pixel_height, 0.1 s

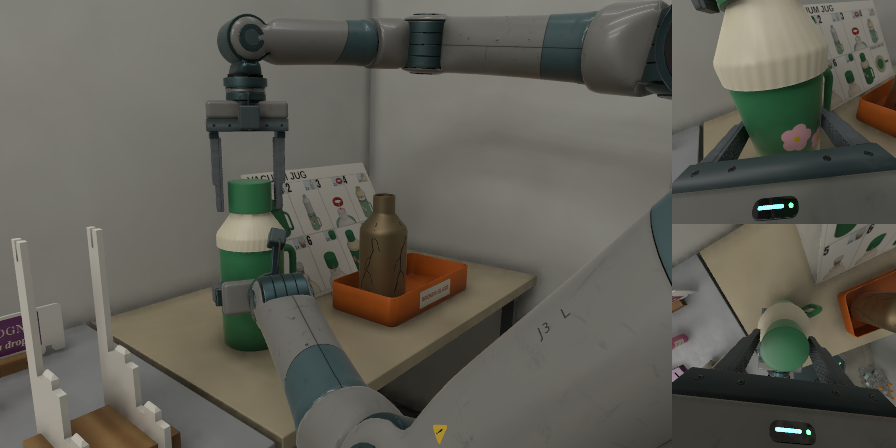R -145 141 833, 0 100 0, 96 0 28, 85. L -150 296 851, -32 24 92, 95 0 32, 109. Camera 387, 0 21 98, 100 0 0

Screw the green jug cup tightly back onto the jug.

R249202246500500500460 L250286090500500500490
